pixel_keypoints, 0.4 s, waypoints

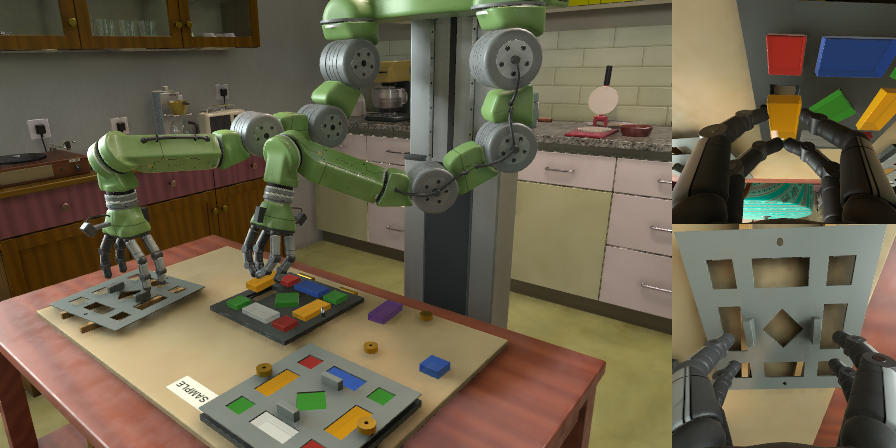R -421 107 1089, 3 95 30, -84 -14 53, 110, tips 18 -63 147, 18 63 147, -18 63 147, -18 -63 147. L -148 101 1072, -19 98 4, 75 17 -64, 30, tips 19 23 147, 18 -23 146, -18 -8 142, -18 7 142. Base. Camera 480, -3 -95 -30

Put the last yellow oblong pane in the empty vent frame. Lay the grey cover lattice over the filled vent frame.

R291499501321590499280571502t500500500i500500500m500500500r500500500 L441494505433581506422576497t500478490i500533485m500514492r500486492 B500500500
